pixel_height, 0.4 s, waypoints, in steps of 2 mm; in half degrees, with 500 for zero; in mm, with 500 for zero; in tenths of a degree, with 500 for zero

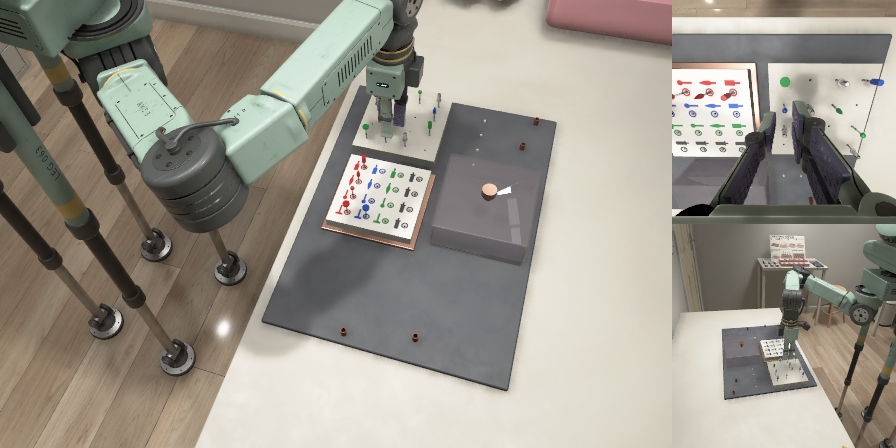R 40 771 705, 0 100 -1, 31 1 95, 18. Base. Camera 1628, -5 83 55, 100 6 0

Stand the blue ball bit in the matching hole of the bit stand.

R388128420501500500500 B500500500
